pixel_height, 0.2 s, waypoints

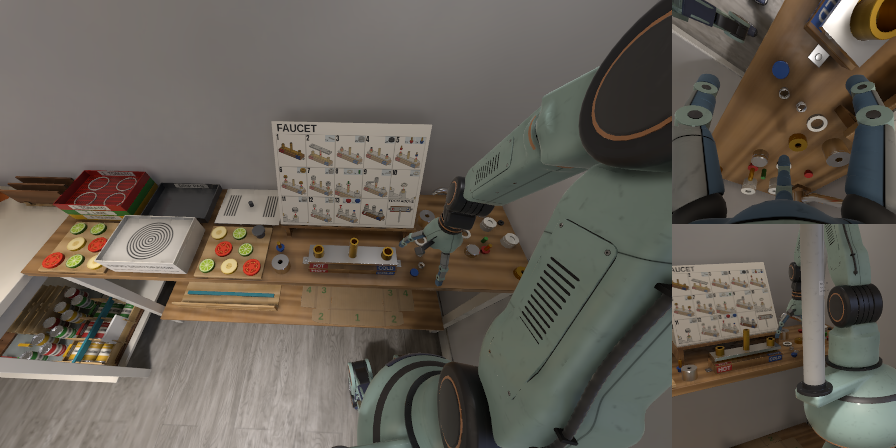R 272 610 311, 0 100 -1, -8 1 100, 142, tips 0 -83 147, 70 40 147, -71 41 147. Base. Camera 689, 0 82 57, 100 0 0

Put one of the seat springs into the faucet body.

R428254076500500500496t500509500i494497500m507496500 B500500500
